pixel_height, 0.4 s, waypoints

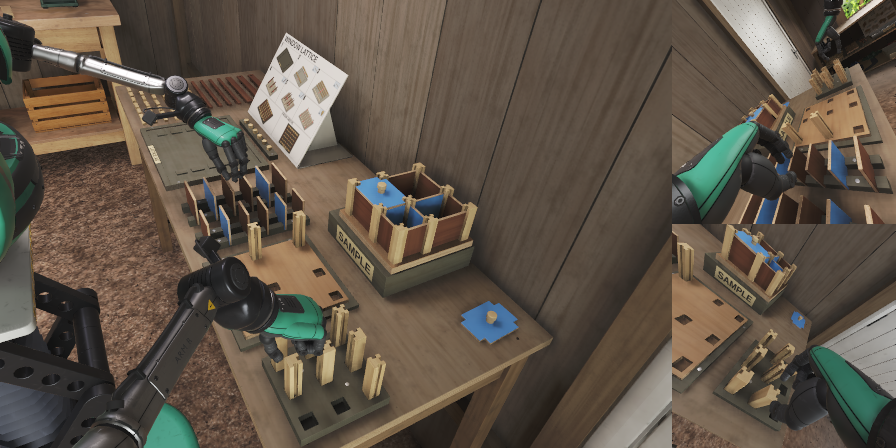R -28 571 428, 1 100 1, 87 -1 50, 19, tips 15 23 124, 15 70 125, 6 43 74, -10 41 66, -22 40 59. L -204 565 896, 29 94 -19, -80 35 49, 18, tips 15 -30 124, 24 -63 125, 6 -64 125, -10 -40 66, -21 -39 60. Base. Camera 703, 4 61 79, 100 -6 0

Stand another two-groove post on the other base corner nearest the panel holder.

R292359106499500500501t501500500i500500500m500500501r500500499l501500499 L231174139500500500501t500500500i500499500r500500500l499500501 B500500500
